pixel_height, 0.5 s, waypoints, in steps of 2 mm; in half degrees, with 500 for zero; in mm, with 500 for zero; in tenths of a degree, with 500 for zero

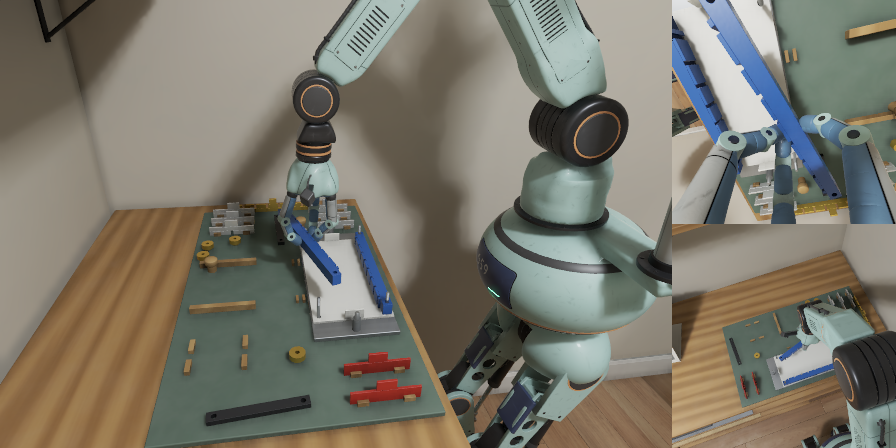R -37 394 704, -3 100 0, -84 -2 54, 11, tips 0 -8 145, 24 13 146, -5 2 146. Base. Camera 1353, 1 47 88, 100 -2 0

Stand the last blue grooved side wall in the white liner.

R318243474499536500489t500512493i481489491m518491488
